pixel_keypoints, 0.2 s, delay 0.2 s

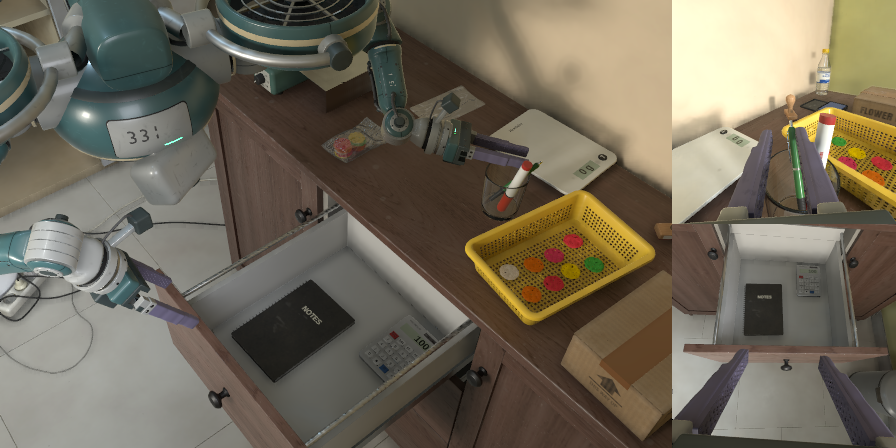R -236 112 1019, 45 37 82, 57 58 -58, 80. L 333 -120 1247, 97 24 -3, -19 67 -72, 26. Camera 1757, 0 -68 -74

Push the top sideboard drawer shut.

R283575500 L591369491655406492656384493
